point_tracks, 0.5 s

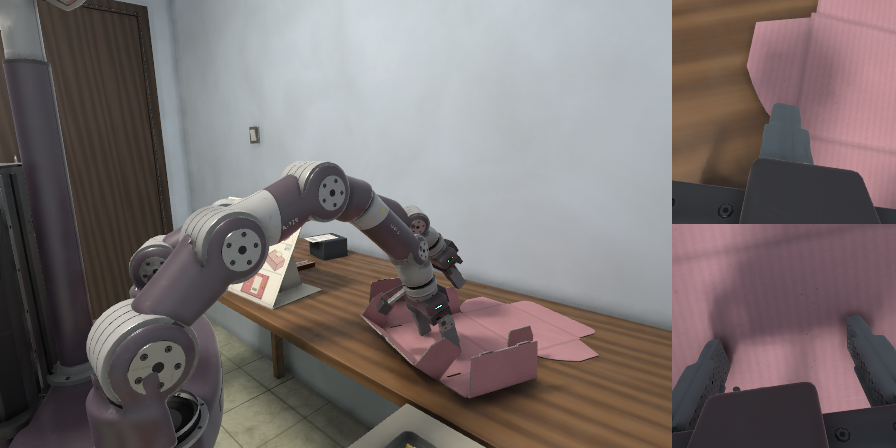R 223 250 861, 35 88 32, 38 18 -91, 94. L 316 149 1019, 60 70 39, 38 18 -91, 0. Base. Camera 446, -3 -98 -20
0: (421.9, 292.4, 0.823)
1: (422.2, 327.0, 0.912)
2: (454.4, 350.2, 0.809)
10: (434.0, 249.8, 0.972)
11: (460.0, 282.1, 1.010)
12: (454.8, 279.7, 1.028)
base: (0.000, 0.000, 0.000)

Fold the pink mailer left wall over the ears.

0: (422.0, 295.9, 0.823)
1: (421.8, 330.5, 0.912)
2: (454.1, 354.0, 0.809)
10: (438.8, 259.9, 0.985)
11: (464.8, 291.1, 1.023)
12: (459.5, 288.5, 1.042)
